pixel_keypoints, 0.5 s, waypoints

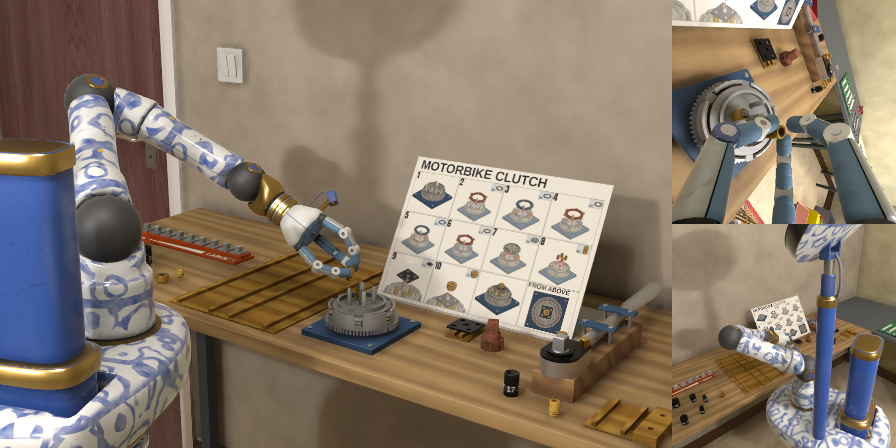R 26 73 1754, 76 61 -22, -16 -16 -97, 13, tips 0 -15 147, 10 6 145, -15 8 146. Base. Camera 693, 0 -96 -28

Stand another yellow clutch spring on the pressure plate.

R463521506513581502512580510t500502498i500500500m503496498
